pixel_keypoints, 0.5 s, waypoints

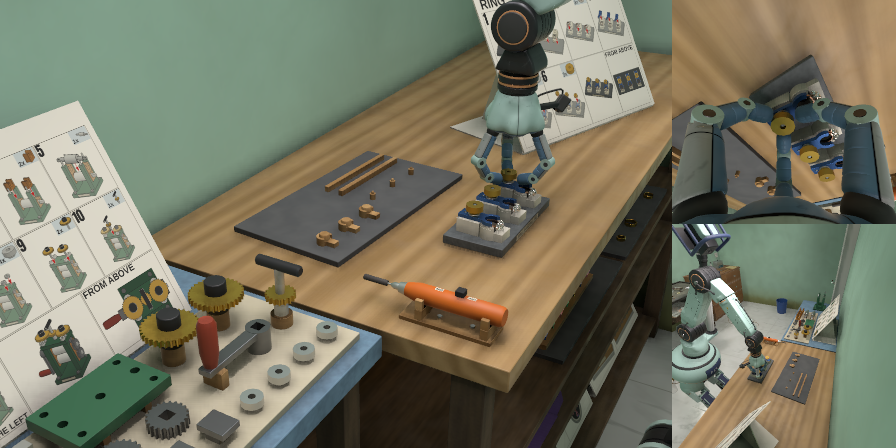R 275 -70 1296, 1 89 46, -9 46 -88, 28, tips 0 -22 133, 19 11 133, -19 11 132. Base. Camera 584, -2 -89 -46

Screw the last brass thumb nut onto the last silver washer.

R677327500664429491677437510t500504499i495497498m505498498 B500500500
